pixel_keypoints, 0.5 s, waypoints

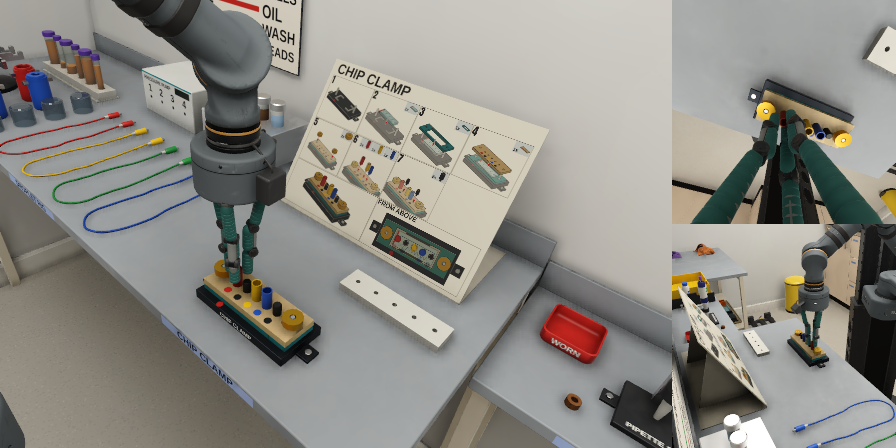R -142 63 648, -10 81 57, 90 -17 40, 13. Base. Camera 502, 10 -81 -57

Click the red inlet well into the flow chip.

R400459503394567504409562498 B500500500
